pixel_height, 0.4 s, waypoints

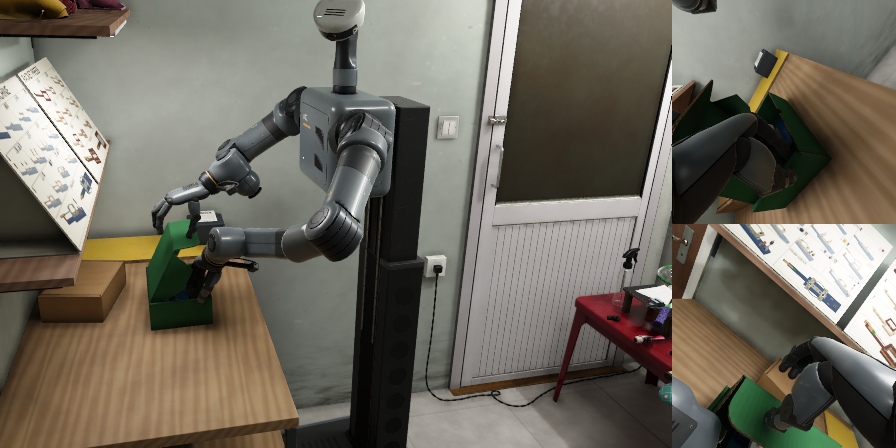R -389 563 1479, -25 97 -8, -91 -26 -31, 57, tips 17 9 124, 27 82 124, 6 82 125, -16 82 121. L -321 724 1435, -35 93 -9, 28 1 -96, 12, tips 17 -31 124, 25 -60 125, 6 -59 125, -14 -59 121. Base. Camera 807, 1 34 94, 100 -4 0

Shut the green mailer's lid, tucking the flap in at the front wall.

R174229244500500500501t499500499i500500500m500500500r500500500 L211297100500500500525t500511500i501486499m500486500r498486500 B500500500
